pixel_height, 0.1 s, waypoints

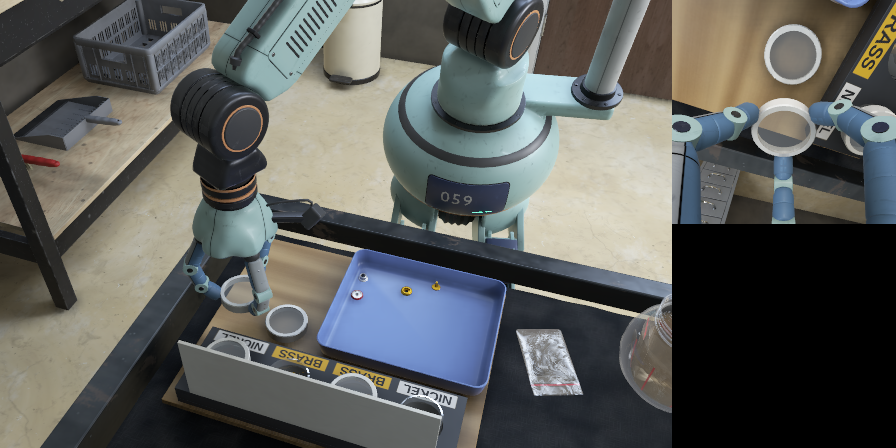R -115 596 556, 0 100 0, -46 0 -89, 49, tips 0 -31 146, 27 16 146, -30 17 146. Base. Camera 668, 0 66 75, 100 0 0

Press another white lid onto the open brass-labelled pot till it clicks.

R279344086500477499485t500511497i484491494m516492495 B500500500
